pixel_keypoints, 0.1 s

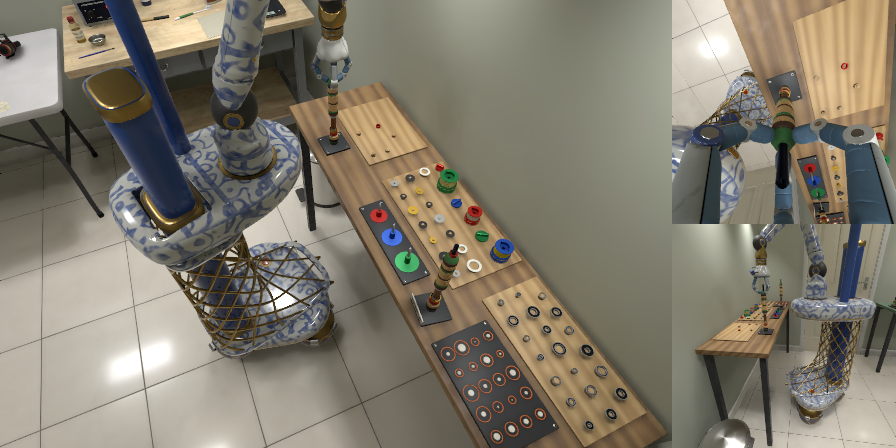R -10 -423 1221, 0 60 80, 91 34 -25, 23, tips 0 -20 133, 17 9 132, -17 9 132. Base. Camera 1760, -1 -59 -81

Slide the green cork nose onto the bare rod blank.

R496233500488286501503293499t500498500i502501500m499501500 B500500500
